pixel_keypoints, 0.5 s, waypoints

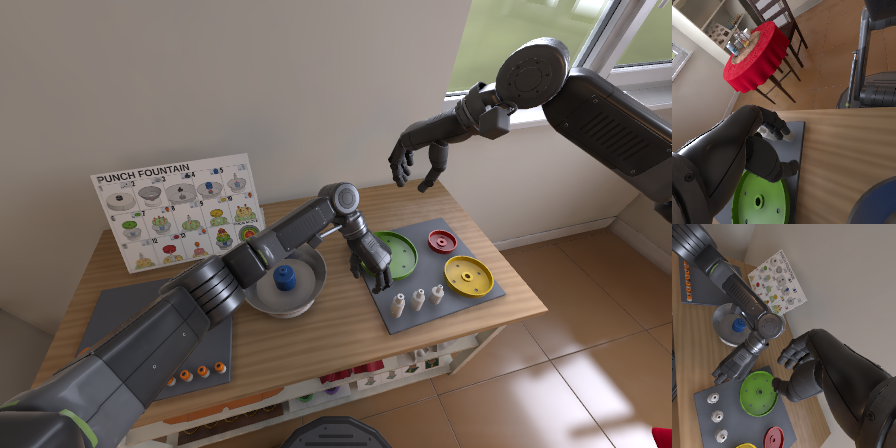R 140 -77 497, 0 69 72, -87 -36 34, 23, tips 15 28 124, 21 65 125, 4 66 125, -12 66 121, -27 68 109. L 76 138 660, -1 69 72, -79 -45 42, 42, tips 16 -18 125, 24 -75 126, 7 -74 126, -10 -40 66, -21 -39 60. Base. Head 0 46. Camera 1458, 0 -69 -72

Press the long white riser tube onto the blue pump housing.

R591342500587443498563430502i500500501m500500500r500500500l500500500 L575555493555591489576606499t500498500i500502500m500501500r500500501l500500501 B500500500
